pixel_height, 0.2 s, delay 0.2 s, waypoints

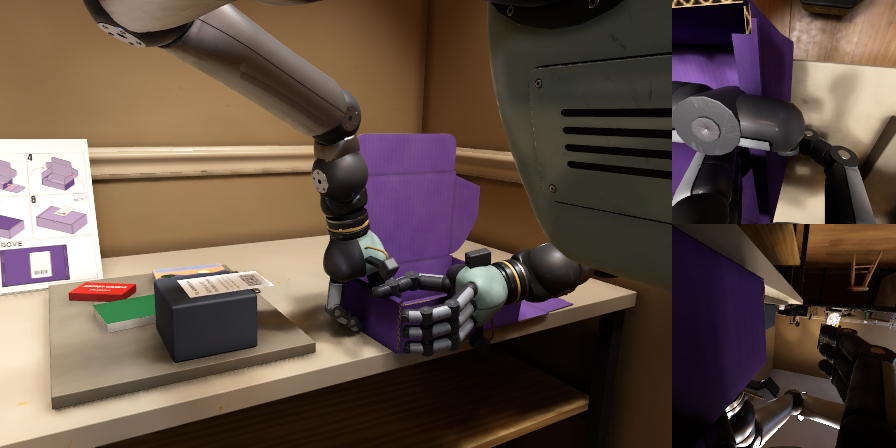R 87 246 644, -95 17 -26, 29 16 -94, 83, tips 0 -52 144, 23 49 146, 0 49 147, -23 49 146. L 49 303 744, 18 97 16, -86 23 -46, 9, tips 0 12 142, 23 -14 145, 0 -15 146, -23 -15 145. Base. Camera 321, 0 20 98, 100 -2 0

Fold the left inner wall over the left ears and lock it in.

R398312071498500500497t500504501i500501500m500500500r500499500 L363327007493495508499t500500500i500500500m500500500r500500500 B500500500
